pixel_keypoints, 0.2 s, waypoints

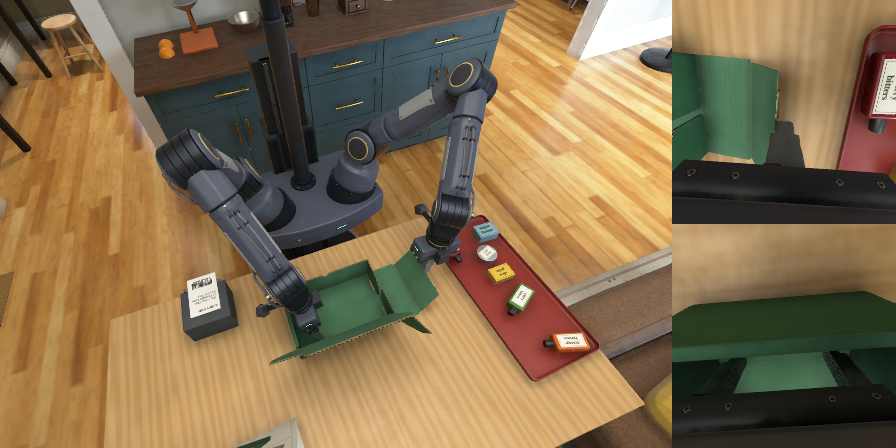R -58 250 936, 22 55 80, -35 -72 59, 90. L 242 116 962, -6 65 76, 94 -22 27, 0. Base. Camera 901, -6 -62 -78

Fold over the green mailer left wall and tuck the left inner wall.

R464617508485671508471612510 L612518514601558511595561511 B500500500
